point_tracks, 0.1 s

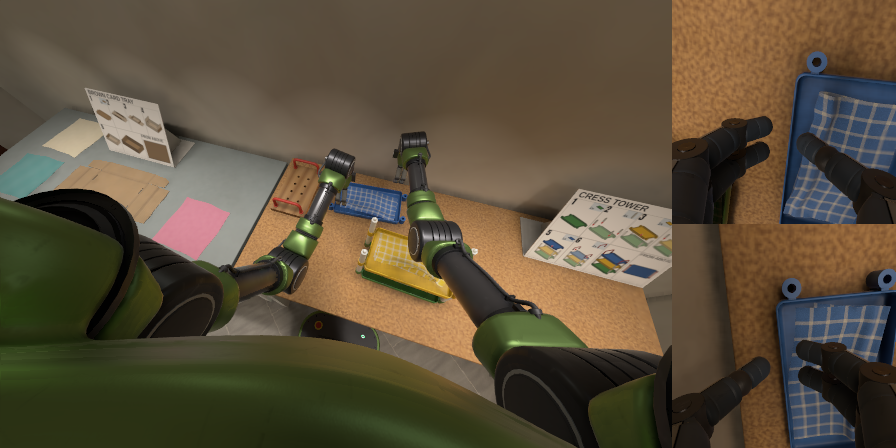R 264 -199 942, 2 51 86, -22 84 -50, 21, tips 0 -20 145, 12 18 146, -12 18 147. L 28 -103 891, 0 59 81, 22 -79 58, 20, tips 0 19 145, 12 -17 146, -12 -18 147. Base. Camera 870, 0 -46 -89
0: (405.0, 153.4, 0.839)
1: (398.2, 172.1, 0.952)
2: (397.4, 179.2, 0.932)
3: (0.000, -0.020, 0.145)
4: (0.012, 0.018, 0.146)
5: (-0.012, 0.018, 0.147)
10: (342.9, 174.0, 0.794)
11: (343.0, 193.6, 0.902)
12: (341.0, 200.8, 0.880)
13: (0.000, 0.019, 0.145)
14: (0.012, -0.017, 0.146)
15: (-0.012, -0.018, 0.147)
base: (0.000, 0.000, 0.000)

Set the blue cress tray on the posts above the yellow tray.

0: (403.3, 157.6, 0.858)
1: (396.8, 175.4, 0.971)
2: (396.1, 182.5, 0.951)
5: (-0.012, 0.019, 0.147)
10: (342.7, 178.2, 0.814)
11: (342.8, 196.9, 0.922)
12: (340.8, 204.0, 0.899)
14: (0.012, -0.018, 0.146)
15: (-0.012, -0.018, 0.146)
